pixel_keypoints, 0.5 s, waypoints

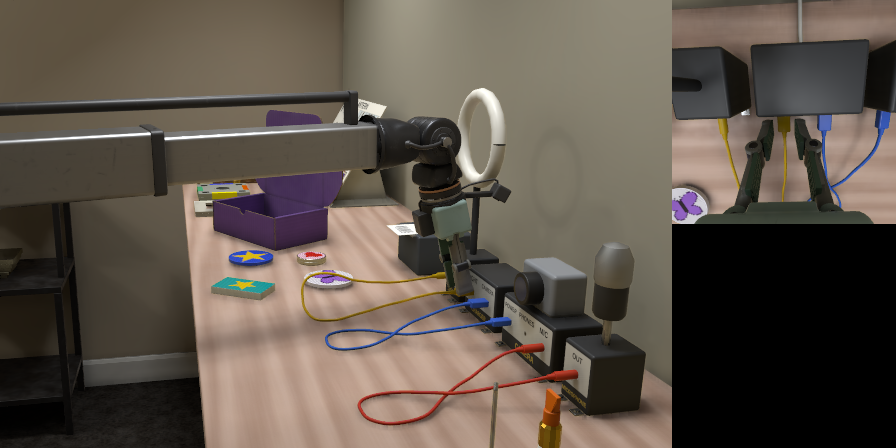R 192 88 1111, 24 93 29, 22 24 -95, 27. Base. Camera 408, 1 -97 -24

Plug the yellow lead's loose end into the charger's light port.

R561410468 B500500500
